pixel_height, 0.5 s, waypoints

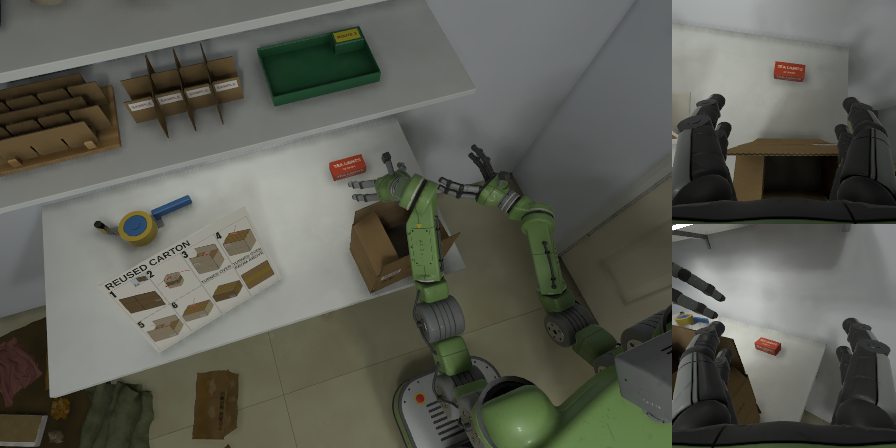R 358 1044 655, -72 9 69, 69 0 72, 126, tips 19 -74 146, 18 74 147, -18 74 147, -18 -74 146. L 128 1029 603, -25 77 59, 91 -1 41, 126, tips 19 74 146, 18 -74 147, -18 -74 147, -18 74 147. Base. Camera 1335, 1 91 42, 100 -1 0

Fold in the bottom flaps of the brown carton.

R458185205454492489500t500500500i500500500m500500500r500500500 L320203252512508461500t499501500i500500500m500501500r500500500
